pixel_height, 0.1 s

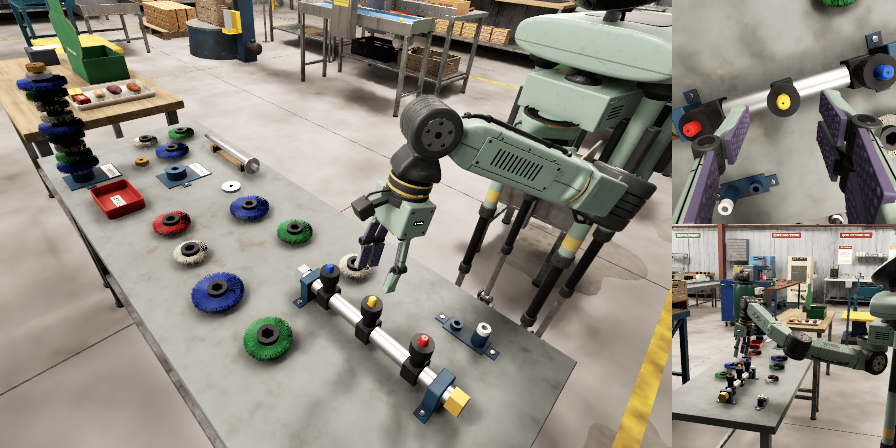R 92 425 427, -17 98 -11, -46 2 89, 54. Base. Camera 617, 3 61 79, 100 -5 0

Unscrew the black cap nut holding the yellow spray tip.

R377273186508507487500
